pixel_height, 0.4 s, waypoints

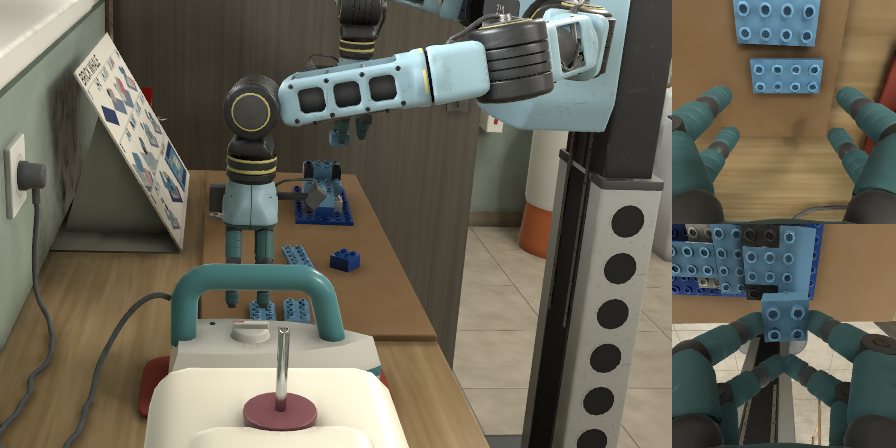R 49 376 1649, 0 100 1, -12 -1 99, 25, tips 18 -19 130, 19 21 131, -19 5 125, -19 -5 125. L -83 449 1114, -1 100 0, 11 0 -99, 76, tips 19 46 131, 19 -46 131, -19 -46 131, -19 46 131. Base. Camera 506, 2 31 95, 100 -6 0

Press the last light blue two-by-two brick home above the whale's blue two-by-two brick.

R338164100500505500485t500526488i500460477m500479486r500521487 L246280058500500500499t500500500i500500500m500500500r500500500 B500500500
